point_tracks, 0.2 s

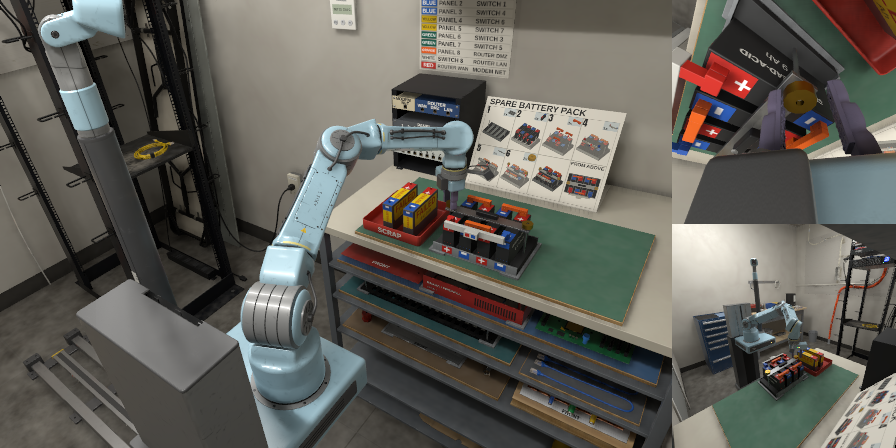R 323 -55 1329, 10 84 54, -22 -51 83, 36. Base. Camera 836, -9 -84 -54
0: (453.4, 164.0, 1.264)
1: (456.1, 208.1, 1.306)
2: (447.6, 198.4, 1.352)
base: (0.000, 0.000, 0.000)

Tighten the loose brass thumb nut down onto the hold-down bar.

0: (456.1, 163.8, 1.264)
1: (461.8, 207.1, 1.307)
2: (447.1, 199.4, 1.348)
